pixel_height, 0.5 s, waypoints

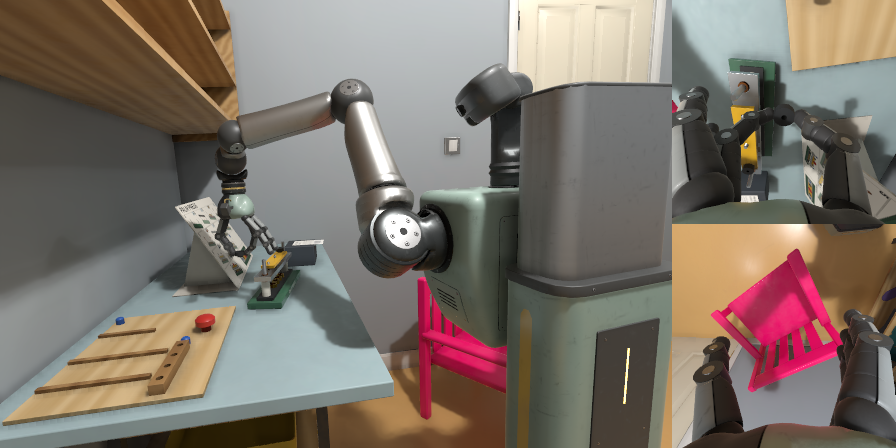R 627 204 1188, 0 100 0, -96 0 -27, 126, tips 0 -75 145, 23 74 147, 0 74 147, -23 74 147. L -262 188 859, -1 100 0, -100 0 6, 20, tips 0 20 145, 23 -87 141, 0 -18 146, -23 -87 141. Base. Camera 338, -1 15 99, 100 6 0

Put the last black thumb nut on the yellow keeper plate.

R514218134500500500500 L266249139500500499485t500497499i500500500m500506498r500500500
